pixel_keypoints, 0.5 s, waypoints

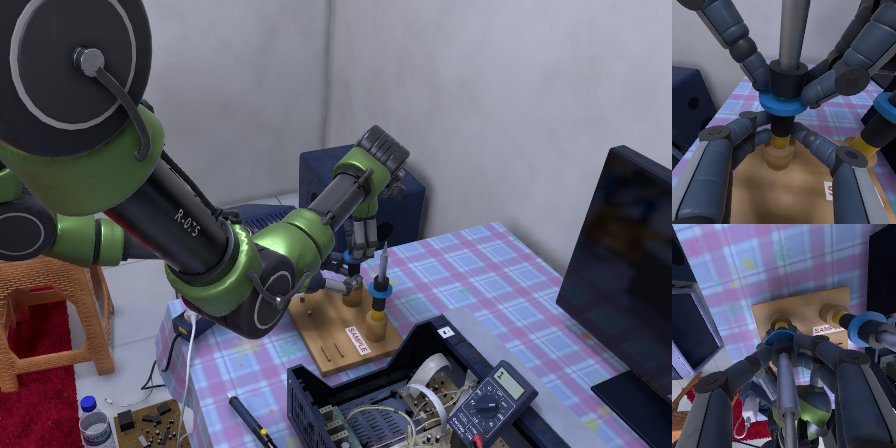R 37 45 1079, -3 84 54, 32 52 -79, 22, tips 0 -20 145, 12 19 147, -12 19 147. L 31 96 1109, 82 7 57, 45 53 -72, 16, tips 0 14 144, 12 -18 147, -12 -20 146. Base. Camera 800, 5 -82 -57

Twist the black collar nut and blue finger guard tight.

R522451499517521505520546497t500495501i500505500m500505500 L462571500517578505513568495t500480490i500522491m500518493 B500500500
